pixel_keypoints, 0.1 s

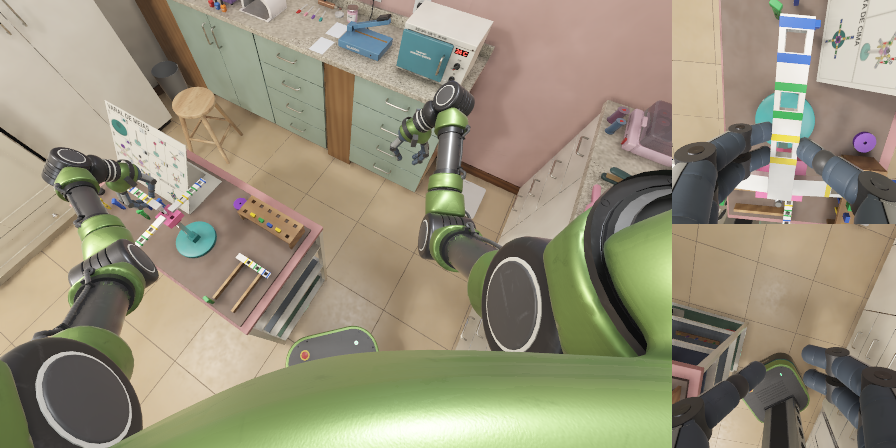R 229 -213 896, 4 43 90, 98 14 -11, 30, tips 0 -24 145, 12 23 147, -12 23 147. L -596 -79 880, -3 46 89, 54 -74 40, 16, tips 0 17 144, 12 -16 146, -12 -16 146. Base. Camera 1020, 0 -44 -90

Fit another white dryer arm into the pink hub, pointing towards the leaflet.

R578359500561398501580401499t500500500i500500500m500500500 L287428506315459502309466509t500480491i500520492m500520491 B500500500
